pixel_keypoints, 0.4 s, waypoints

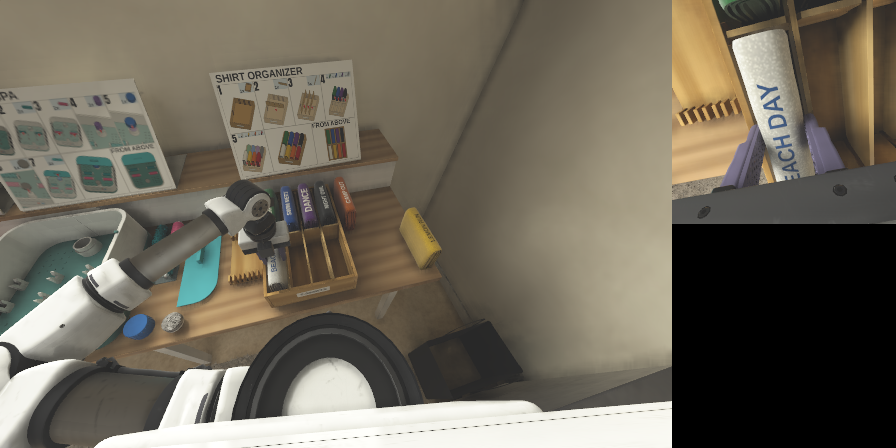R -169 92 614, 1 62 79, 97 -19 14, 39. Base. Camera 643, 0 -62 -78

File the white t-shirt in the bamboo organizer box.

R426510499425552498450544500 B500500500
